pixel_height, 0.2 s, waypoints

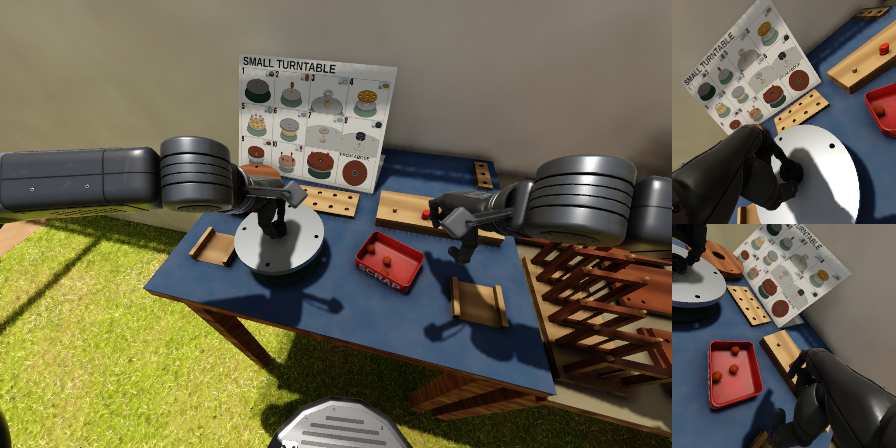R 187 361 268, 0 100 1, -20 -1 98, 29, tips 16 17 107, 16 77 107, 6 44 74, -10 40 66, -22 39 60. L -122 367 316, -1 100 0, -19 -1 -98, 15, tips 14 -26 124, 15 -66 126, 7 -45 63, -10 -43 56, -22 -42 51. Base. Head 6 40. Camera 464, -1 76 65, 100 2 0

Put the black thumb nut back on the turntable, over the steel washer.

R442240103500500500501t500499500i500500500m500500500r500500500l500500500 L277223098500554499486t502481495i503519494m500500500r500500499l501501501 B500500500
